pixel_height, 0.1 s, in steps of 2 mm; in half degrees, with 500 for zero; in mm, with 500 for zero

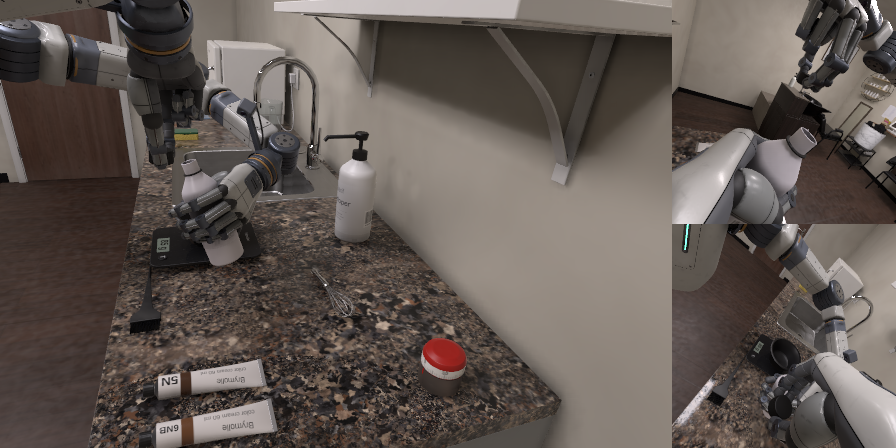R -201 157 488, 0 100 0, -30 0 96, 20, tips 15 30 124, 24 65 125, 7 65 126, -10 43 56, -22 42 51. L -219 280 574, -85 41 -33, -32 9 94, 8, tips 18 -38 119, 23 -59 122, 4 -65 122, -12 -69 122, -26 -72 108. Camera 1378, 3 44 90, 100 -7 0

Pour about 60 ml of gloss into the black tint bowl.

R160152610500500500485t501512496i499494498m500494498r500500500l500499500 L195206545497481482492t506464480i497518494m500500500r500500500l498504500
